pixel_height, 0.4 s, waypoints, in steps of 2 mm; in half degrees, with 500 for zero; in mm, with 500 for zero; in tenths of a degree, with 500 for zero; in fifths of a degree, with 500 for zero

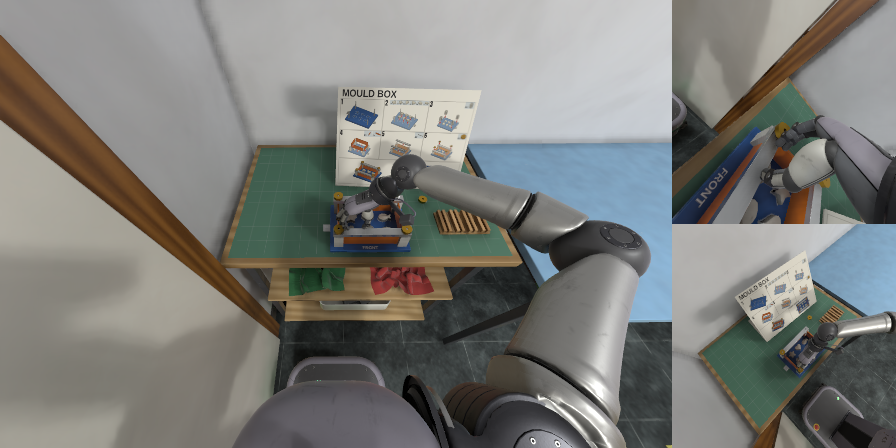R 49 485 341, 0 100 0, -100 0 3, 34, tips 13 15 104, 18 59 104, 6 64 105, -8 34 55. Base. Head 0 54. Camera 1352, 0 81 58, 100 0 0

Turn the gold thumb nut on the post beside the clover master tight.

R347235433500499500502t499499500i501504501m500501500r500500499 B500500500
